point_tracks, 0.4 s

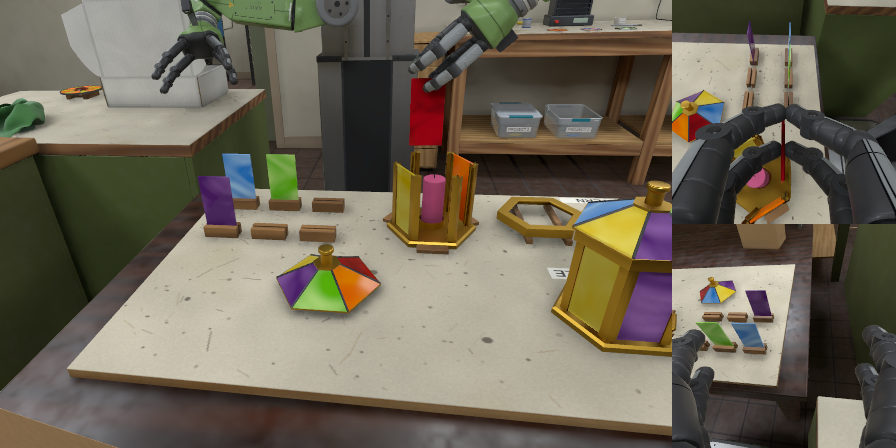R -287 -302 906, 6 85 -52, -99 11 7, 126, tips 18 -74 147, 18 74 147, -18 74 147, -18 -74 147. L 139 -235 697, -72 55 42, 15 -47 87, 0, tips 18 7 146, 18 -6 146, -18 -8 146, -18 7 146. Base. Camera 395, -4 -88 -48
0: (200.7, 38.5, 0.969)
1: (229.5, 71.0, 0.901)
2: (160.2, 80.2, 0.911)
3: (0.018, -0.074, 0.147)
4: (0.018, 0.074, 0.147)
5: (-0.018, 0.074, 0.147)
6: (-0.018, -0.074, 0.147)
10: (489.1, 16.7, 0.646)
11: (422.8, 72.4, 0.706)
12: (423.1, 74.7, 0.688)
13: (0.018, 0.007, 0.146)
14: (0.018, -0.006, 0.146)
15: (-0.018, -0.008, 0.146)
16: (-0.018, 0.007, 0.146)
base: (0.000, 0.000, 0.000)

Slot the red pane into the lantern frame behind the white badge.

0: (200.7, 38.6, 0.969)
1: (229.5, 71.1, 0.901)
2: (160.2, 80.3, 0.911)
10: (499.7, 22.2, 0.653)
11: (433.2, 77.0, 0.713)
12: (433.7, 79.4, 0.695)
13: (0.018, 0.005, 0.145)
14: (0.018, -0.003, 0.144)
15: (-0.018, -0.005, 0.144)
16: (-0.018, 0.003, 0.144)
